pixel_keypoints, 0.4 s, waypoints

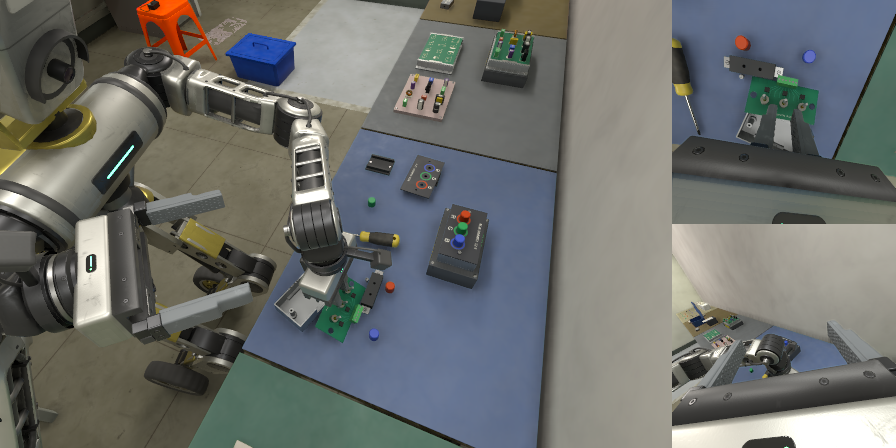R -110 20 354, 92 -27 28, 39 74 -56, 110. L 5 123 648, 15 59 79, -41 77 -49, 20. Base. Camera 1382, -4 -58 -81

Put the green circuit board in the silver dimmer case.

L496572563501630555509602553
